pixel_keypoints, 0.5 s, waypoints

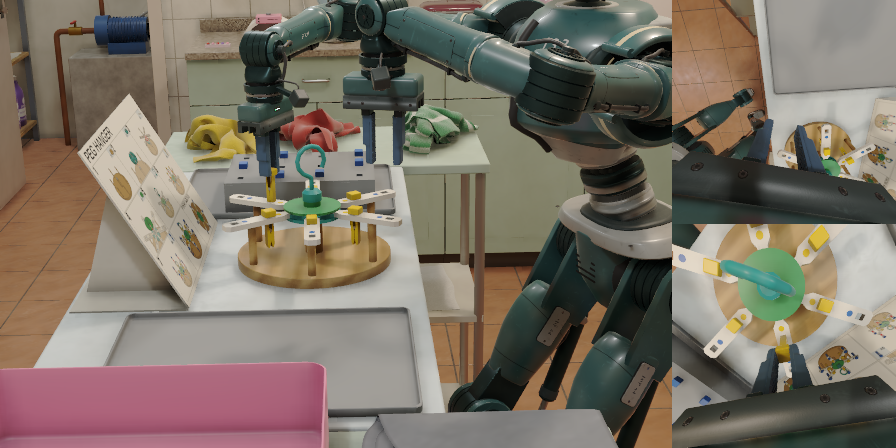R -117 -99 1970, 4 95 31, -48 29 -83, 17. L 72 -102 1660, 3 95 32, -95 -7 29, 30. Base. Camera 697, -3 -95 -32

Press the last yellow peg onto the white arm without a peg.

R428327502436424499430428506 L546277500531395500563398500 B500500500
